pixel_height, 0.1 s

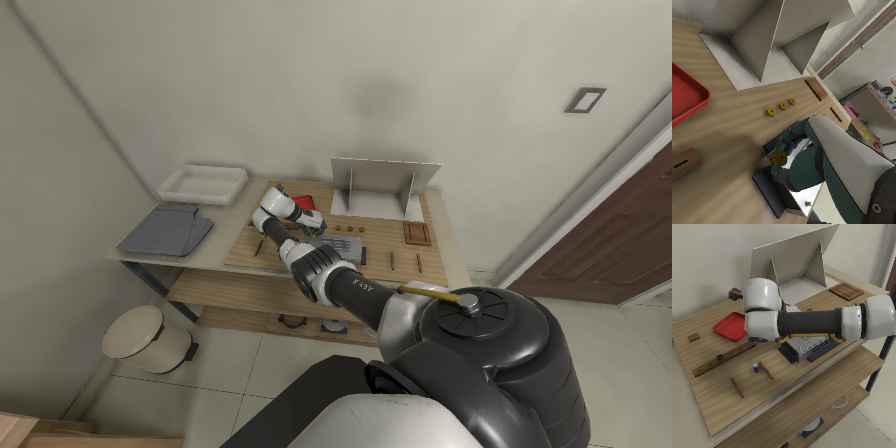R -87 639 574, 0 100 0, 95 0 33, 21, tips 15 30 124, 24 65 125, 6 66 125, -10 40 66, -21 39 60. Base. Head -39 45. Camera 719, 0 72 70, 100 0 0

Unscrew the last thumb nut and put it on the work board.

R312232080500492500498t500497500i500496500m500496500r500500499l500500500 B500500500
